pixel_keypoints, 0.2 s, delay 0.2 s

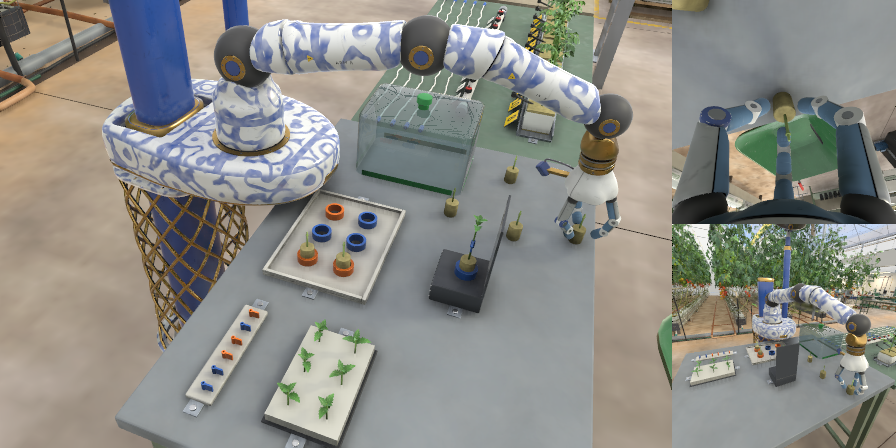R 484 7 1063, 12 74 66, 91 -36 23, 38, tips 0 -27 146, 23 13 146, -24 13 147. Base. Camera 719, 3 -76 -65

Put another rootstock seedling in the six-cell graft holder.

R753435503729513503753498503t500500500i500499500m500500500
